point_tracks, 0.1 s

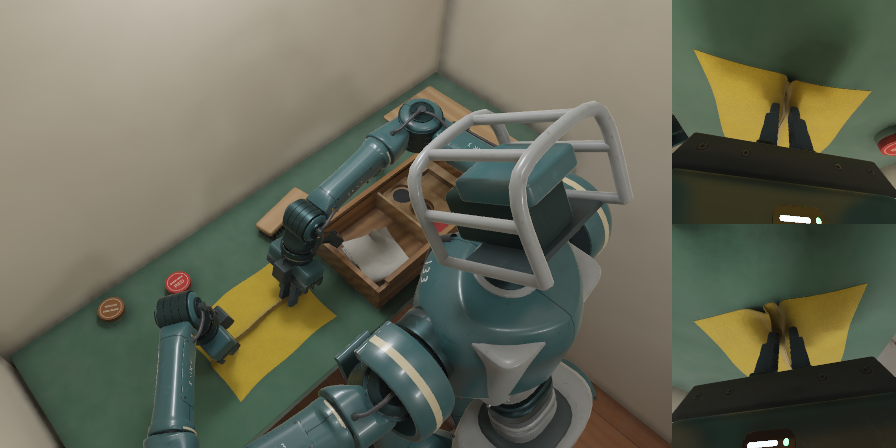R -96 147 1142, -19 74 65, 70 56 -44, 16. L -207 231 1081, 20 43 88, -70 -57 44, 14. Base. Camera 1013, -2 -60 -80
0: (296.2, 253.9, 1.065)
1: (281.9, 290.1, 1.150)
2: (293.6, 300.9, 1.135)
10: (201.3, 326.7, 0.975)
11: (221.7, 337.9, 1.088)
12: (232.5, 349.6, 1.073)
base: (0.000, 0.000, 0.000)

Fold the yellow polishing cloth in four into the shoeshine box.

0: (295.9, 254.1, 1.066)
1: (283.0, 291.0, 1.151)
2: (292.2, 299.6, 1.139)
10: (201.1, 327.0, 0.977)
11: (222.7, 339.9, 1.088)
12: (231.3, 349.2, 1.076)
